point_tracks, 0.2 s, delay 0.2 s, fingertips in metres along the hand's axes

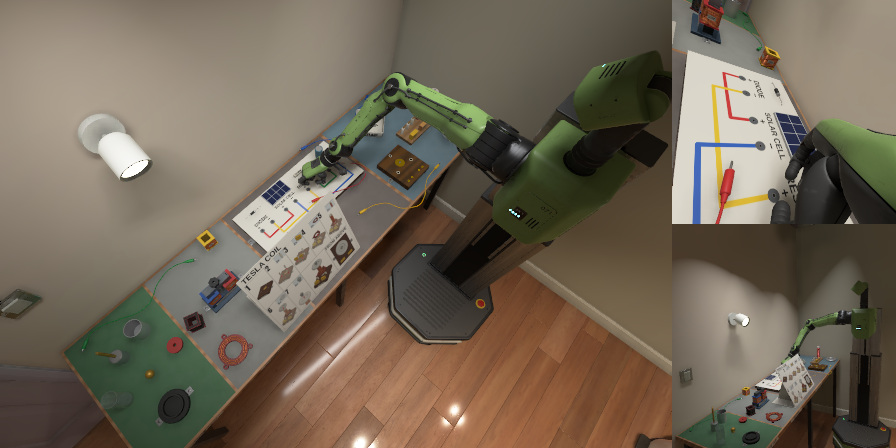R -93 -158 1379, -5 45 89, -99 11 -11, 14, tips 17 27 106, 17 67 108, 6 44 75, -10 40 66. Base. Camera 1238, 1 -44 -90
0: (311.4, 165.4, 1.272)
1: (316.0, 183.0, 1.381)
2: (307.6, 183.9, 1.377)
3 thumb: (0.017, 0.027, 0.106)
4 index: (0.017, 0.067, 0.108)
5 middle: (0.006, 0.044, 0.075)
6 ring: (-0.010, 0.040, 0.066)
base: (0.000, 0.000, 0.000)

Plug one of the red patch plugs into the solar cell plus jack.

0: (313.6, 167.9, 1.269)
1: (316.4, 188.2, 1.372)
2: (307.9, 186.7, 1.371)
3 thumb: (0.017, 0.026, 0.106)
4 index: (0.018, 0.067, 0.108)
